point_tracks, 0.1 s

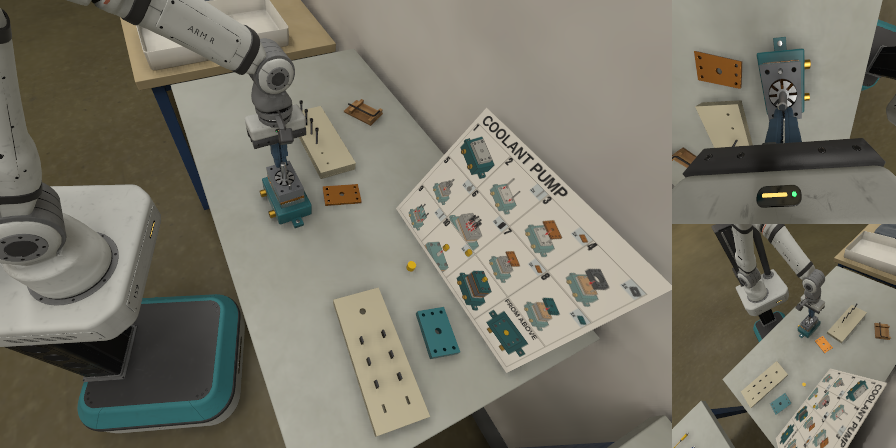R -124 -142 776, -5 55 83, -91 32 -27, 3. Base. Camera 693, 5 -56 -83
0: (274.1, 115.6, 0.676)
1: (284.1, 157.9, 0.779)
2: (274.4, 160.7, 0.773)
base: (0.000, 0.000, 0.000)

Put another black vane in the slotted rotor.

0: (273.8, 117.6, 0.679)
1: (283.2, 159.7, 0.782)
2: (274.7, 162.1, 0.776)
